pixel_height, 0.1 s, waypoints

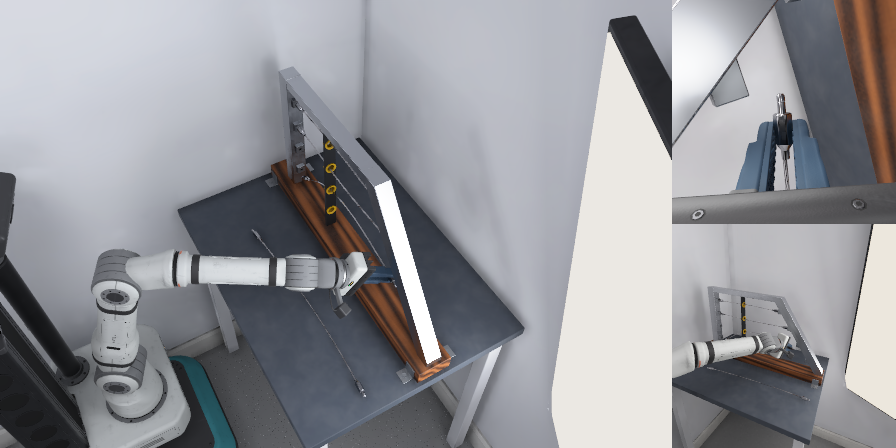R 110 1170 815, 85 45 28, -46 89 -2, 12. Base. Camera 1322, 0 77 64, 100 1 0

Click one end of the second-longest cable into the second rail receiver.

R388266175484500483488 B500500500
